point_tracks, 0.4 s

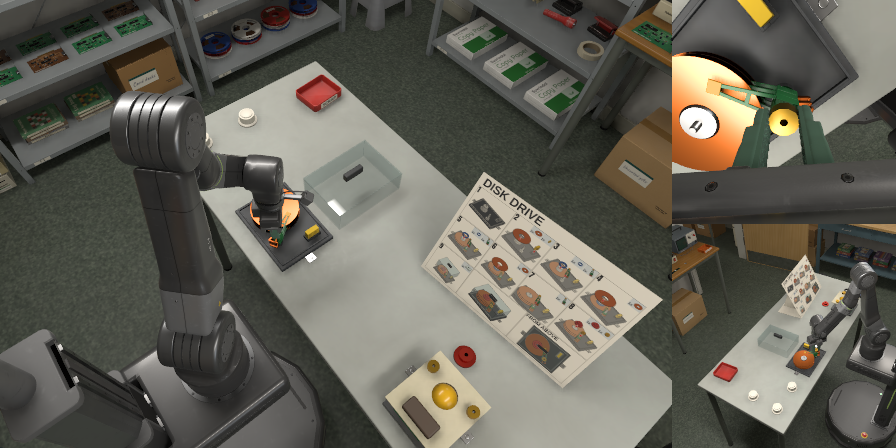R -152 12 1193, -1 53 85, 3 85 -53, 23. Base. Camera 1100, 1 -53 -85
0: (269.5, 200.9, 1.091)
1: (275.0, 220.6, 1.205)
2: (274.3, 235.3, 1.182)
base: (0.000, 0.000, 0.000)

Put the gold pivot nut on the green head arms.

0: (269.4, 200.6, 1.092)
1: (280.1, 224.4, 1.199)
2: (269.2, 231.0, 1.189)
